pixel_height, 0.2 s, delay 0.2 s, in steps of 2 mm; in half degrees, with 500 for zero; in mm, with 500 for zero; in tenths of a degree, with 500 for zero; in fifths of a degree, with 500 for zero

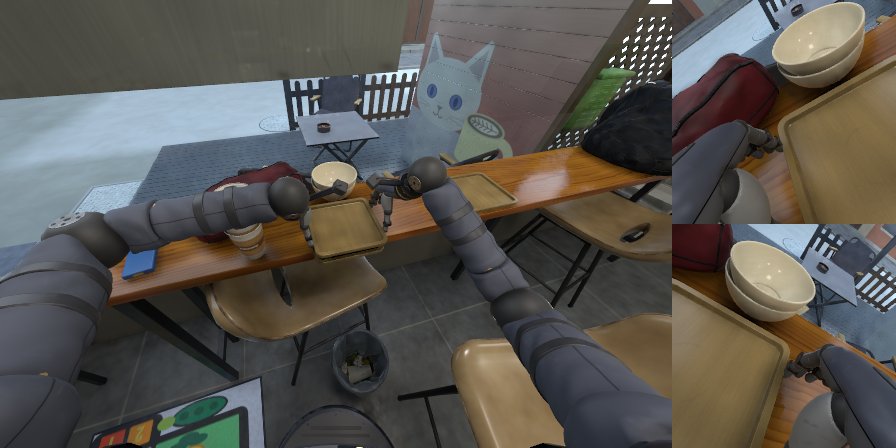R 122 440 478, -12 99 -3, -20 1 98, 94, tips 13 -8 122, 21 96 126, 4 106 125, -13 107 121, -28 103 103. L -79 442 427, 12 99 4, 31 0 -95, 96, tips 11 11 122, 20 -98 126, 4 -107 125, -13 -106 122, -28 -104 102. Base. Head 0 45. Camera 1495, 0 71 71, 100 0 0

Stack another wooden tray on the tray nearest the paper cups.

R374214528500497501499t506500500i508498501m500500500r500500500l500501500 L308226528500502499487t508497501i508506502m500500500r500500500l501501500
